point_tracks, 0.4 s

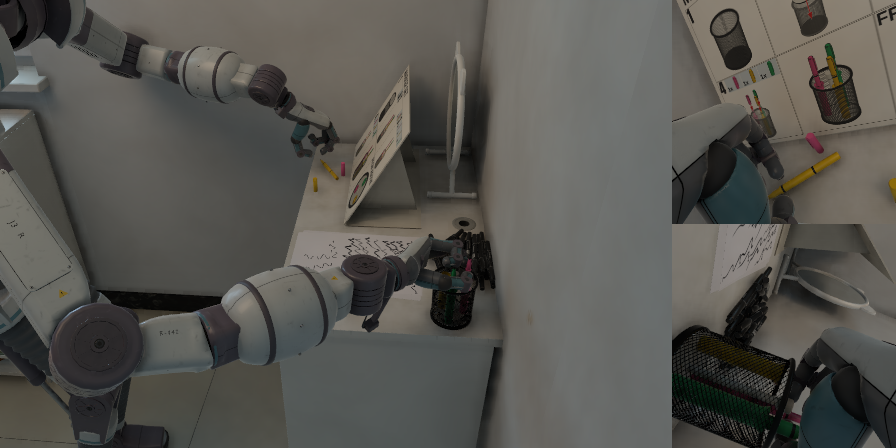R 265 88 1171, 98 17 7, 5 -62 78, 9, tips 24 37 133, 26 79 135, 9 54 91. L -57 -196 1707, 3 82 57, -92 25 -31, 10, tips 24 -37 133, 26 -80 135, 9 -54 92. Base. Camera 864, -2 -82 -57
0: (411.1, 258.1, 1.162)
1: (472.0, 273.5, 1.160)
2: (470.1, 263.3, 1.183)
3: (0.024, 0.037, 0.133)
4: (0.026, 0.079, 0.135)
5: (0.009, 0.054, 0.091)
10: (312.9, 115.1, 1.639)
11: (310.0, 155.2, 1.703)
12: (319.8, 153.0, 1.712)
13: (0.024, -0.037, 0.133)
14: (0.026, -0.080, 0.135)
15: (0.009, -0.054, 0.092)
base: (0.000, 0.000, 0.000)

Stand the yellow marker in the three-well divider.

0: (411.1, 258.1, 1.162)
1: (472.0, 273.5, 1.160)
2: (470.1, 263.1, 1.183)
5: (0.008, 0.054, 0.093)
10: (316.4, 117.8, 1.657)
11: (313.5, 157.3, 1.721)
12: (323.1, 155.1, 1.730)
13: (0.024, -0.036, 0.133)
14: (0.026, -0.079, 0.135)
